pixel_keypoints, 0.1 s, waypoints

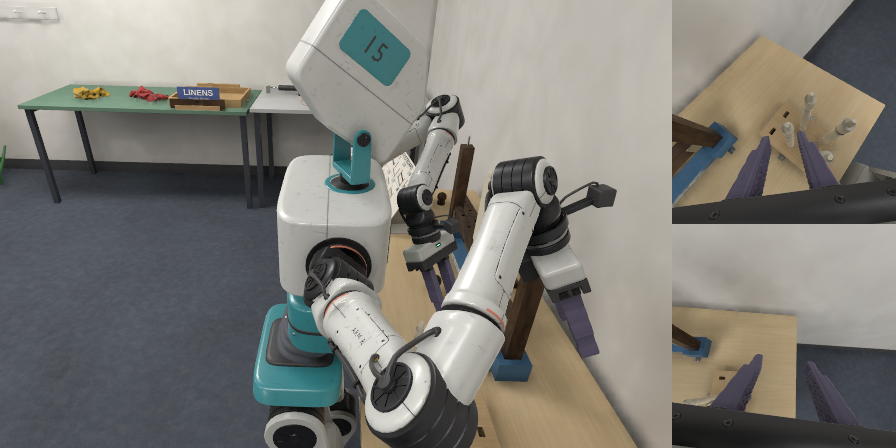R 354 154 646, 47 79 39, -9 48 -87, 65. L 253 190 983, 32 94 13, -70 33 -63, 41. Base. Camera 958, 3 -87 -49

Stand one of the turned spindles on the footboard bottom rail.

R716562501728625501750685501 L596563500604646498618628498 B500500500
